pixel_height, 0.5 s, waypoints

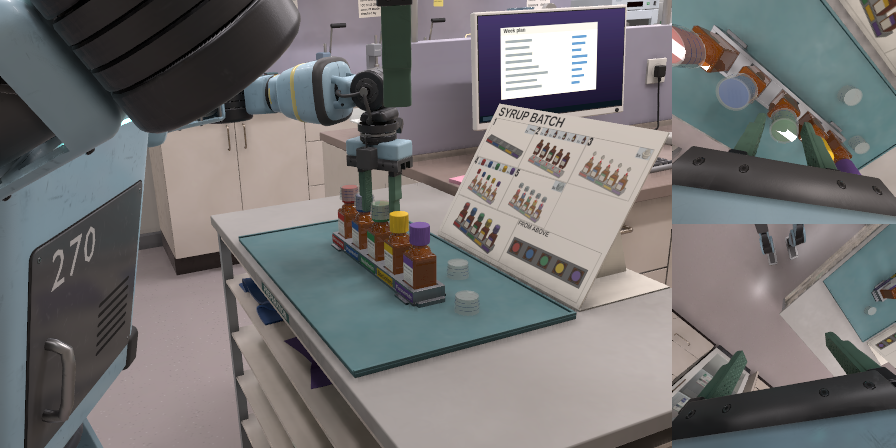R 49 57 554, 0 100 0, 9 0 100, 110. L 65 329 1100, 1 100 0, 77 -1 -64, 49. Base. Camera 457, -2 31 95, 100 5 0

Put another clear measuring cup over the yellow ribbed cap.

R395081401 L380199139500501500509 B500500500
